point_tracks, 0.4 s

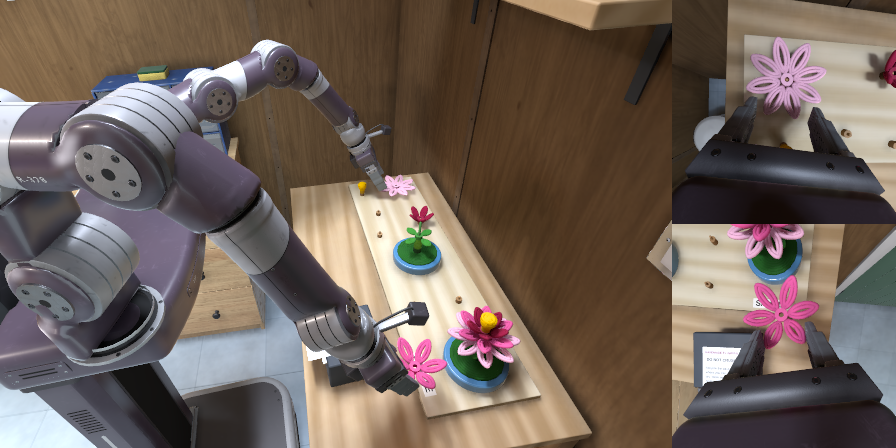R 99 233 604, 49 54 69, 40 56 -72, 57. L 137 -141 1170, 50 66 56, 3 64 -77, 72. Base. Camera 699, -5 -77 -63
0: (364.3, 344.6, 0.521)
1: (384.6, 348.5, 0.632)
2: (409.5, 388.9, 0.576)
10: (361.1, 148.3, 1.103)
11: (380.8, 186.2, 1.135)
12: (377.2, 170.1, 1.206)
base: (0.000, 0.000, 0.000)

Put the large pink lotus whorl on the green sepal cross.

0: (364.4, 344.6, 0.521)
1: (385.5, 349.9, 0.630)
2: (408.5, 387.1, 0.579)
10: (363.0, 154.1, 1.117)
11: (382.4, 191.3, 1.148)
12: (379.0, 175.1, 1.220)
